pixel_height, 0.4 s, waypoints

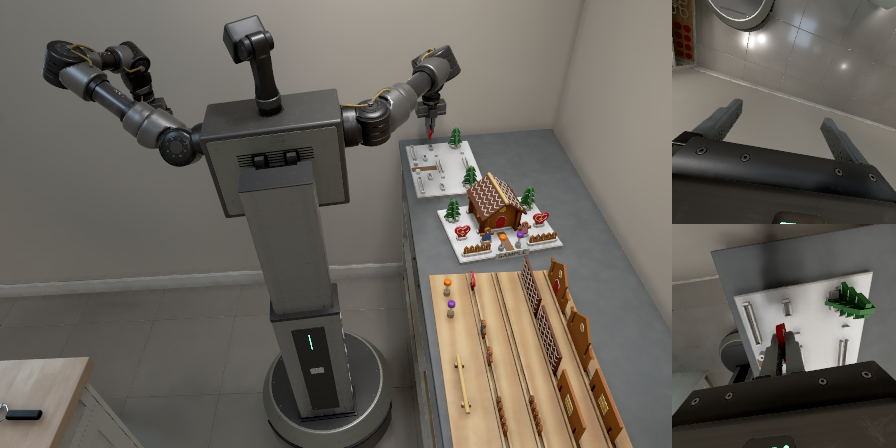R 270 1068 1687, 0 100 -1, 100 0 9, 6. L -712 855 1481, 0 100 0, -100 0 -7, 110. Base. Camera 1189, -7 67 74, 100 10 0

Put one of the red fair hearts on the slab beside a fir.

R430135079501507499497 L157132334 B500500500
